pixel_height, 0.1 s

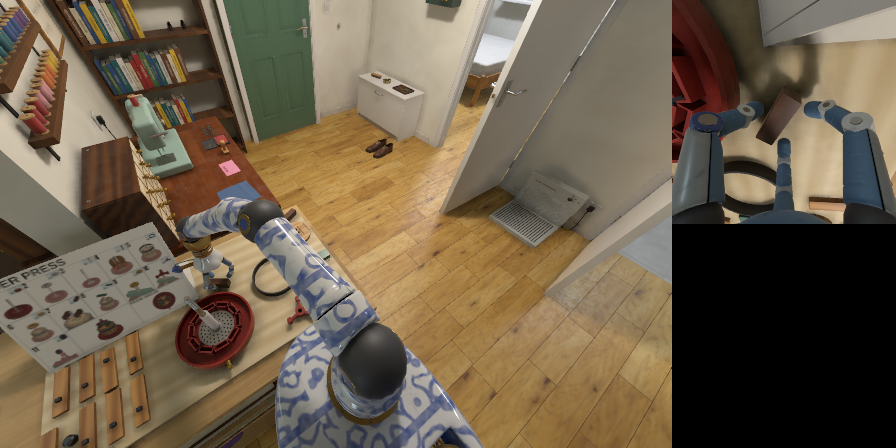R -423 810 443, -1 99 -10, 0 10 99, 54, tips 0 -35 147, 30 17 146, -30 18 147. Base. Camera 853, 0 75 66, 100 0 0

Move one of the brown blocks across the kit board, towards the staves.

R217278042500500500490t500508500i496498501m504498501
